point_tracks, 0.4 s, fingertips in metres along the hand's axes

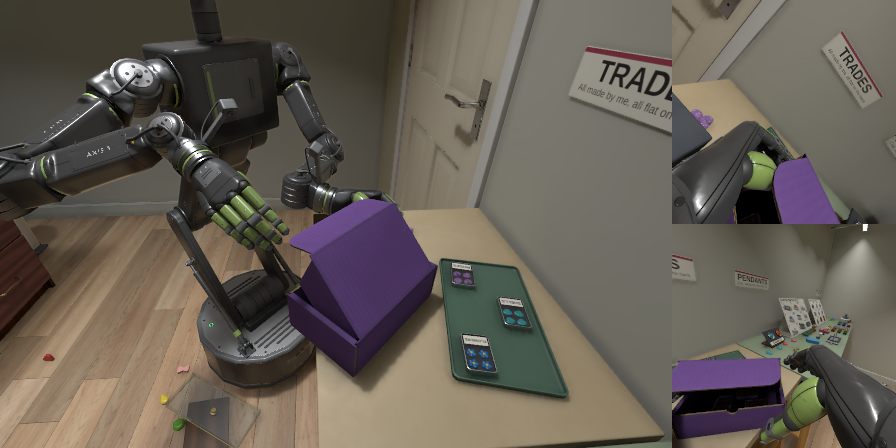R -102 -2 524, 64 65 40, 34 23 -91, 96, tips 15 -8 124, 21 102 125, 4 102 125, -13 103 122, -28 102 104. L 112 -3 616, 55 54 -64, -82 22 -53, 0, tips 15 -40 125, 20 -53 125, 4 -55 125, -12 -55 122, -27 -57 109. Base. Camera 481, 0 -83 -56
0: (213.2, 167.8, 0.476)
1: (266.6, 214.3, 0.577)
2: (278.5, 230.4, 0.471)
3 thumb: (0.015, -0.008, 0.124)
4 index: (0.021, 0.102, 0.125)
5 middle: (0.004, 0.102, 0.125)
6 ring: (-0.013, 0.103, 0.122)
7 little: (-0.028, 0.102, 0.104)
10: (356.7, 191.6, 0.692)
11: (390.4, 222.8, 0.610)
12: (398.1, 220.5, 0.621)
13 thumb: (0.015, -0.040, 0.125)
14 index: (0.020, -0.053, 0.125)
15 middle: (0.004, -0.055, 0.125)
16 ring: (-0.012, -0.055, 0.122)
17 little: (-0.027, -0.057, 0.109)
base: (0.000, 0.000, 0.000)

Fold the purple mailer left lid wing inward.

0: (265.3, 134.6, 0.467)
1: (287.7, 194.1, 0.575)
2: (321.6, 208.1, 0.483)
3 thumb: (0.015, -0.009, 0.125)
4 index: (0.021, 0.103, 0.125)
5 middle: (0.004, 0.103, 0.126)
6 ring: (-0.013, 0.104, 0.121)
7 little: (-0.028, 0.101, 0.104)
10: (357.0, 192.0, 0.693)
11: (390.7, 223.3, 0.611)
12: (398.3, 221.1, 0.621)
13 thumb: (0.017, -0.058, 0.118)
14 index: (0.020, -0.048, 0.123)
15 middle: (0.004, -0.051, 0.123)
16 ring: (-0.012, -0.050, 0.119)
